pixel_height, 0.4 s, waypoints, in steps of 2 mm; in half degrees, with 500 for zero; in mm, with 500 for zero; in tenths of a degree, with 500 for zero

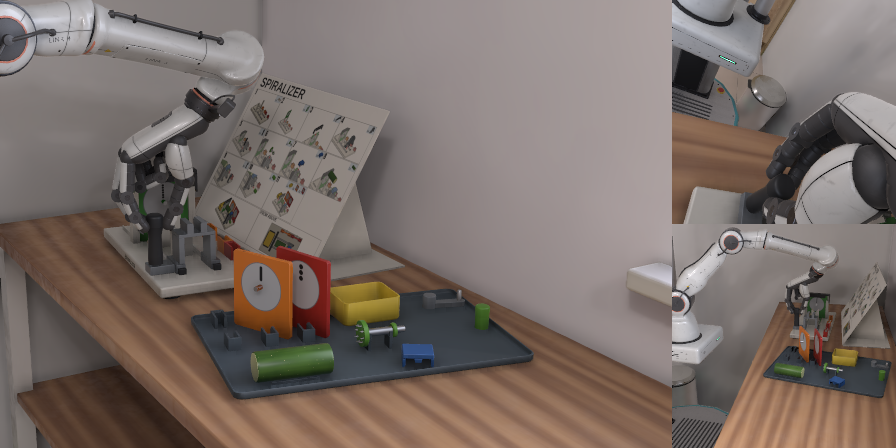R -289 514 1724, 0 100 -1, -99 0 -10, 18, tips 21 47 176, 34 86 178, 8 86 176, -14 61 80, -31 59 72. Base. Camera 1450, 1 29 96, 100 -2 0

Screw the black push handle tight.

R154219467501500500506t500497500i500503500m500503500r500500500l501500500
